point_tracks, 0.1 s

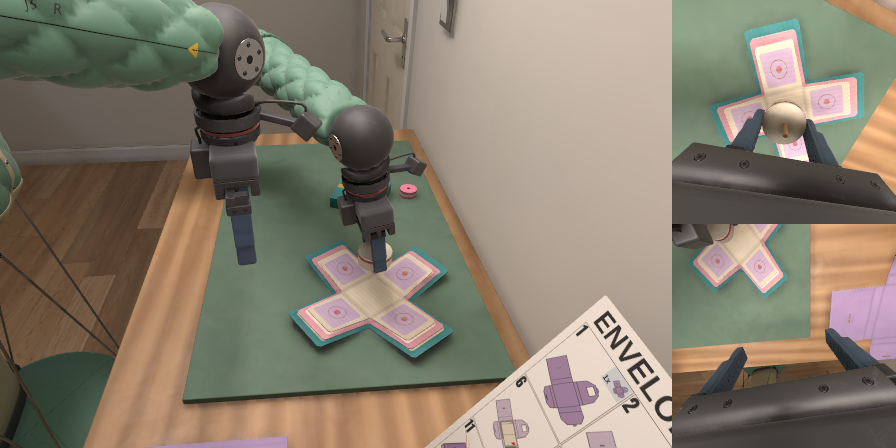R -115 0 578, 0 81 59, 21 58 -79, 110. L 62 46 759, 13 79 60, 21 57 -79, 54. Base. Camera 586, 0 -81 -59
0: (230.2, 133.9, 0.507)
1: (240.3, 195.3, 0.629)
2: (245.8, 256.0, 0.526)
10: (366.4, 190.2, 0.687)
11: (379.6, 265.7, 0.730)
12: (367.3, 237.7, 0.788)
base: (0.000, 0.000, 0.000)

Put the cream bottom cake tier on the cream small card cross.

0: (230.1, 134.0, 0.507)
1: (240.1, 195.3, 0.629)
2: (245.7, 256.1, 0.526)
10: (363.8, 207.7, 0.690)
11: (377.1, 281.3, 0.734)
12: (365.4, 253.3, 0.791)
